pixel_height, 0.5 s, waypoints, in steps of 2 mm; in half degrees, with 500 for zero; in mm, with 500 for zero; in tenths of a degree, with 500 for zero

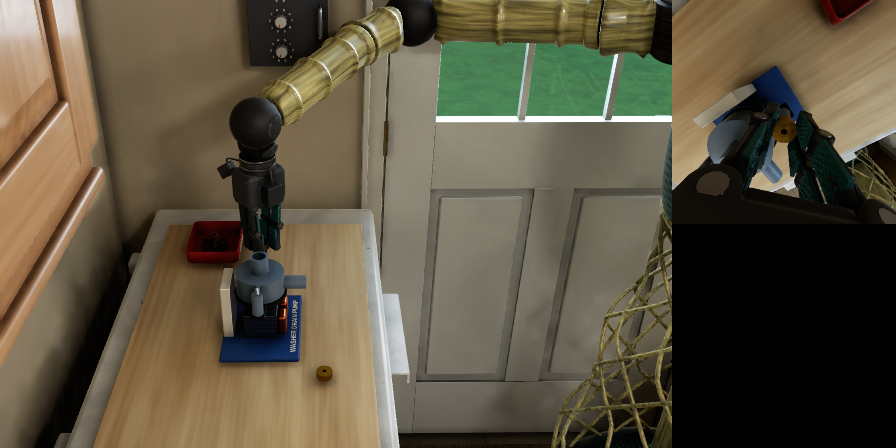R -133 724 1164, 0 100 0, 75 0 66, 23. Base. Camera 1738, 0 51 86, 100 0 0

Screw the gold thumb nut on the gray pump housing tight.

R261239507500617501495
